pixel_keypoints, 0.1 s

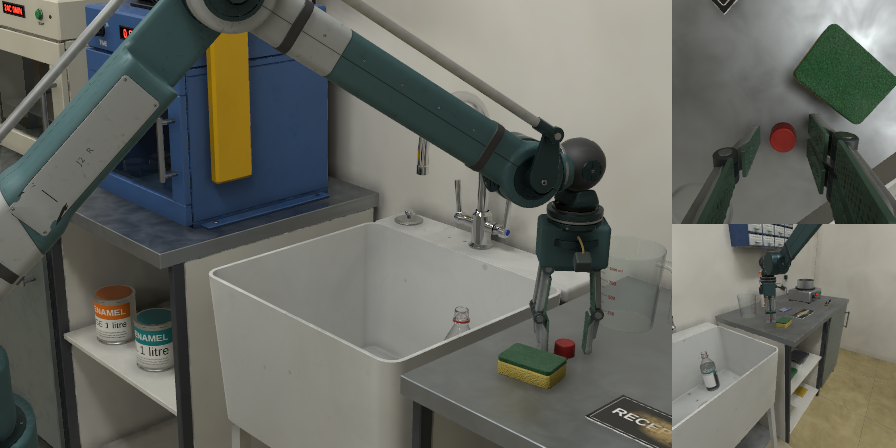R 383 191 1752, 0 94 34, -100 -2 5, 60. Camera 1128, 0 -94 -34

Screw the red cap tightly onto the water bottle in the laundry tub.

R731569500738669501714668500
